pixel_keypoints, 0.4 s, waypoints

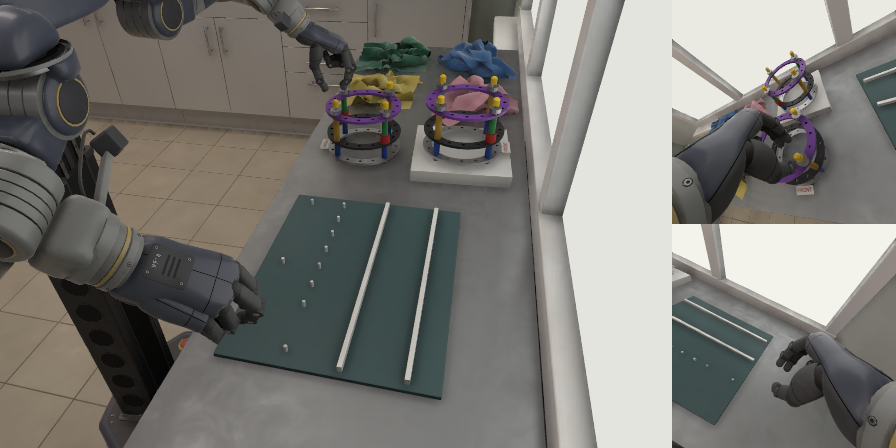R -122 91 556, 10 53 84, 99 7 -16, 24, tips 15 27 125, 24 66 125, 7 67 125, -10 40 66, -22 39 60. L -4 -309 1118, 12 80 59, -99 17 -2, 25, tips 15 -27 124, 24 -66 125, 6 -67 125, -10 -40 66, -22 -39 59. Base. Camera 641, -4 -79 -62

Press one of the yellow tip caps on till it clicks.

R351545501368619502410626501t500500500i500501500m499501500r500500500l500500500 L483209506485295503508285501t500500500i500500500r500500500l501500499 B500500500
